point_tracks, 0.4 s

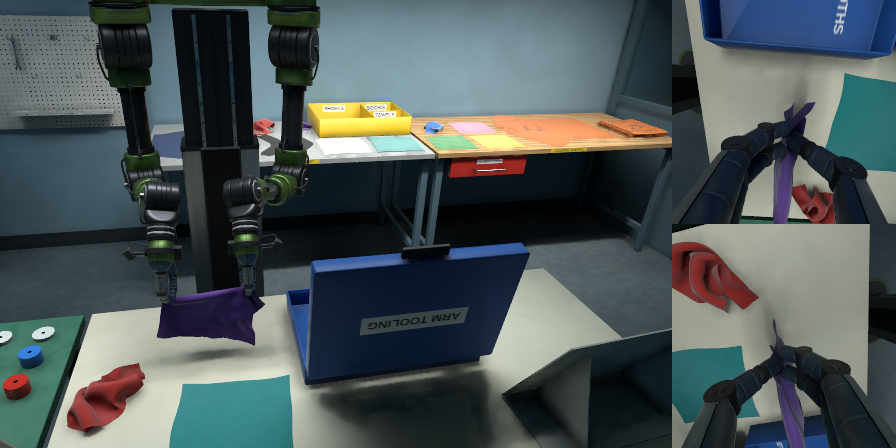R -401 171 1191, -4 90 44, -11 -44 89, 0, tips 0 -9 144, 12 2 146, -12 2 145. L -215 158 1230, -4 89 44, 20 44 -87, 0, tips 0 11 144, 12 -1 147, -12 0 145. Base. Camera 864, 3 -90 -44
0: (160.3, 250.9, 1.138)
1: (165.6, 297.3, 1.182)
2: (167.1, 292.5, 1.200)
3: (0.000, -0.009, 0.144)
4: (0.012, 0.002, 0.146)
5: (-0.012, 0.002, 0.145)
10: (245.3, 244.5, 1.176)
11: (247.6, 289.7, 1.221)
12: (247.2, 285.1, 1.238)
13: (0.000, 0.011, 0.144)
14: (0.012, -0.001, 0.147)
15: (-0.012, 0.000, 0.145)
base: (0.000, 0.000, 0.000)

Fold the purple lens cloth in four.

0: (171.7, 252.6, 1.129)
1: (176.9, 299.2, 1.174)
2: (177.6, 294.4, 1.192)
3: (0.000, 0.019, 0.127)
4: (0.012, -0.021, 0.132)
5: (-0.012, -0.019, 0.133)
10: (256.5, 245.7, 1.171)
11: (258.8, 291.0, 1.215)
12: (258.1, 286.5, 1.233)
13: (0.000, -0.017, 0.128)
14: (0.012, 0.024, 0.131)
15: (-0.012, 0.019, 0.133)
